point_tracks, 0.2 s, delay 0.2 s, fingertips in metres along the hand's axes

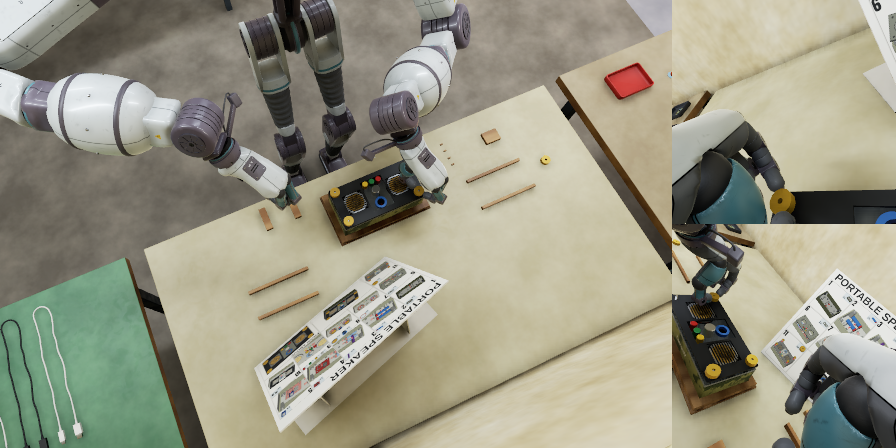R -140 -67 1068, 1 31 95, 85 50 -17, 15, tips 24 34 133, 26 83 135, 9 55 92. L 211 -83 1193, 3 33 94, -81 -55 22, 12, tips 24 -36 132, 27 -80 135, 8 -55 90. Base. Camera 1185, -1 -31 -95
0: (264.3, 171.1, 0.953)
1: (266.0, 189.2, 1.070)
2: (278.8, 196.9, 1.065)
3 thumb: (0.024, 0.034, 0.133)
4 index: (0.026, 0.083, 0.135)
5 middle: (0.009, 0.055, 0.092)
10: (426.3, 168.9, 1.080)
11: (413.7, 186.5, 1.197)
12: (424.3, 193.2, 1.190)
13 thumb: (0.024, -0.036, 0.132)
14 index: (0.027, -0.080, 0.135)
15 middle: (0.008, -0.055, 0.090)
base: (0.000, 0.000, 0.000)

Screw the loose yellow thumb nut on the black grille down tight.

0: (264.3, 171.1, 0.953)
1: (266.1, 189.2, 1.070)
2: (278.7, 196.7, 1.064)
3 thumb: (0.024, 0.033, 0.133)
10: (426.3, 168.9, 1.080)
11: (415.6, 187.7, 1.196)
12: (422.3, 192.0, 1.191)
13 thumb: (0.021, -0.042, 0.131)
14 index: (0.029, -0.072, 0.134)
15 middle: (0.008, -0.055, 0.089)
